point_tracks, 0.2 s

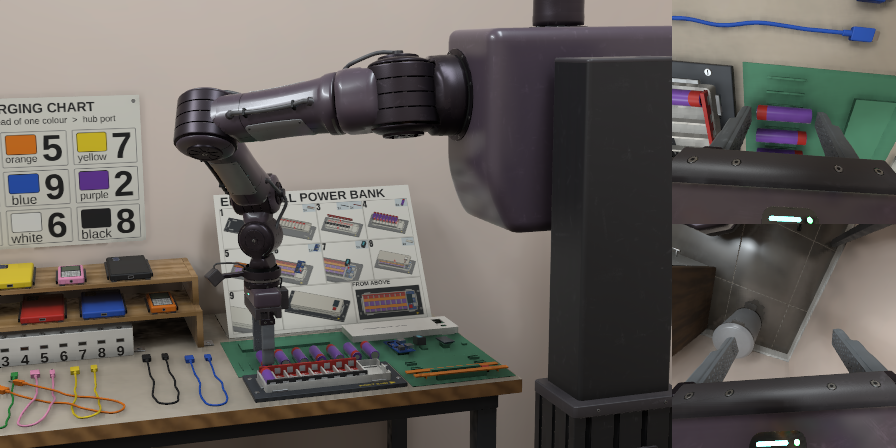R 503 24 2046, 1 98 18, -66 -13 74, 110. L -129 227 1806, 1 98 18, -26 -17 95, 74. Base. Camera 576, -1 -98 -18
0: (585.2, 176.1, 2.024)
1: (610.8, 239.4, 1.998)
2: (556.8, 230.5, 2.094)
10: (260.9, 284.5, 1.785)
11: (257.8, 342.4, 1.851)
12: (267.8, 357.5, 1.762)
base: (0.000, 0.000, 0.000)

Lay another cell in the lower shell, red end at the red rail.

0: (585.2, 176.2, 2.024)
1: (610.8, 239.4, 1.998)
2: (556.9, 230.5, 2.094)
10: (260.8, 284.4, 1.785)
11: (258.7, 343.9, 1.841)
12: (266.5, 355.6, 1.772)
